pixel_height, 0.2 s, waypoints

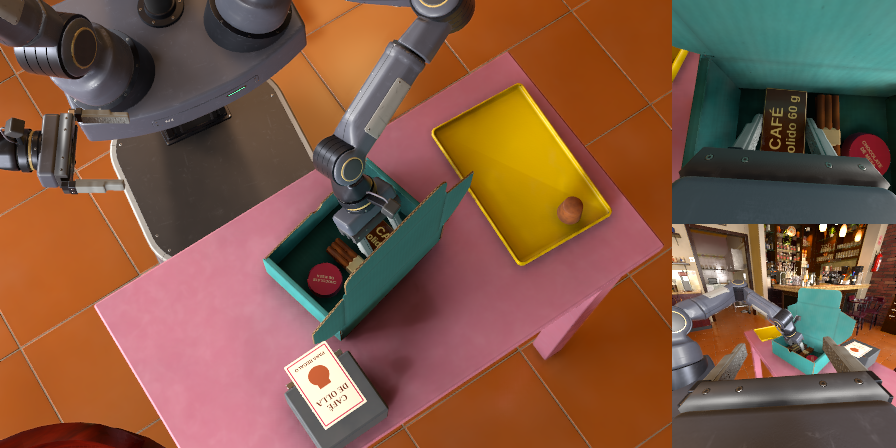R -379 1523 660, 100 7 2, 2 -9 -100, 110. L 50 1786 588, 36 86 -37, -71 0 -70, 60. Base. Camera 1813, -2 94 33, 100 2 0

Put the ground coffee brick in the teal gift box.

R119150290 L385243026501501499509
